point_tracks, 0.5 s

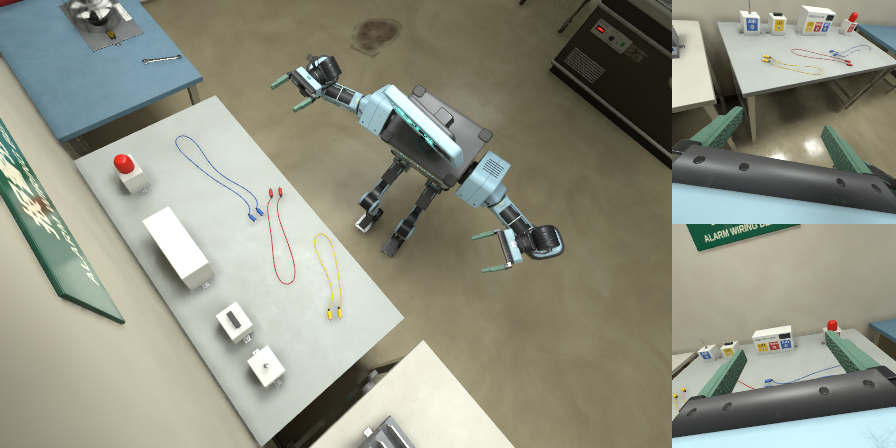R -177 -441 1285, -74 60 -31, -67 -72 19, 110. L 502 104 1285, -90 27 33, -12 -91 41, 110. Base. Camera 2186, 13 -42 -90
0: (310.4, 79.7, 1.322)
1: (296.3, 108.6, 1.273)
2: (272.4, 84.1, 1.298)
10: (515.9, 244.2, 1.245)
11: (474.0, 235.7, 1.311)
12: (484.5, 270.7, 1.259)
base: (0.000, 0.000, 0.000)

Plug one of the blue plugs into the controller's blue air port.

0: (310.2, 80.1, 1.322)
1: (296.1, 109.0, 1.273)
2: (272.2, 84.5, 1.297)
10: (515.7, 244.6, 1.245)
11: (473.8, 236.1, 1.311)
12: (484.3, 271.2, 1.259)
base: (0.076, 0.023, 0.001)
